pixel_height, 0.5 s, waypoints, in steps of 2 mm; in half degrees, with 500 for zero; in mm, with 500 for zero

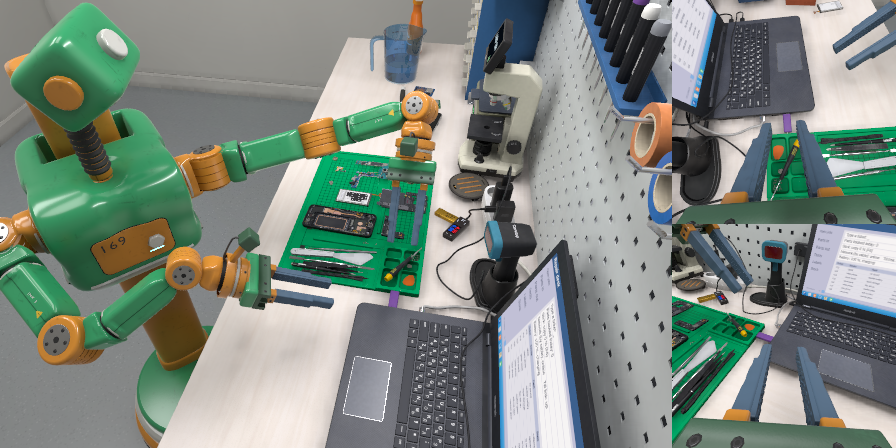R -38 642 485, 90 42 9, 10 0 -99, 30. L 102 622 589, -14 74 -65, -98 0 21, 30. Camera 1514, -2 70 71, 100 3 0

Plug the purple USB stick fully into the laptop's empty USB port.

done
